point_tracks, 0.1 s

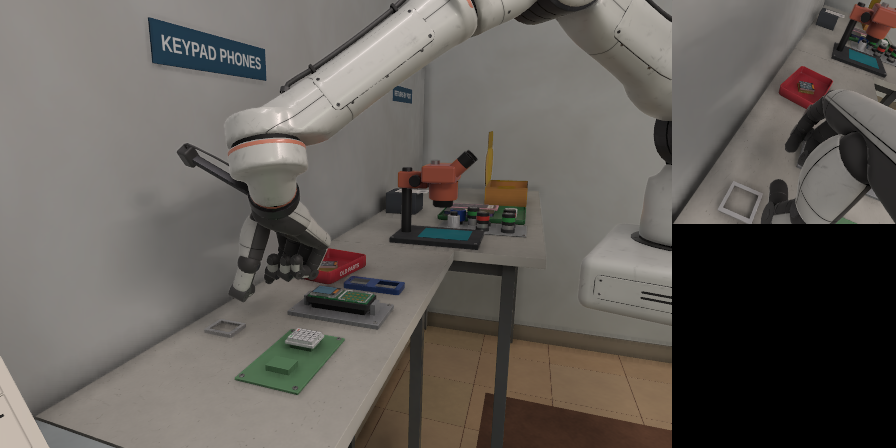R -124 106 721, -30 89 33, 39 -21 90, 26, tips 24 34 154, 24 100 157, 9 62 105, -14 57 94, -30 55 84. Base. Camera 1070, -2 -98 -21
0: (277.3, 222.2, 0.681)
1: (249.8, 294.2, 0.700)
2: (265.3, 284.5, 0.741)
3: (0.024, 0.034, 0.154)
4: (0.024, 0.100, 0.157)
5: (0.009, 0.062, 0.105)
6: (-0.014, 0.057, 0.094)
7: (-0.030, 0.055, 0.084)
base: (0.000, 0.000, 0.000)

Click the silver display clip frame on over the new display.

0: (257.4, 227.8, 0.669)
1: (229.1, 300.6, 0.688)
2: (245.8, 290.6, 0.730)
4: (0.024, 0.099, 0.156)
7: (-0.030, 0.055, 0.083)
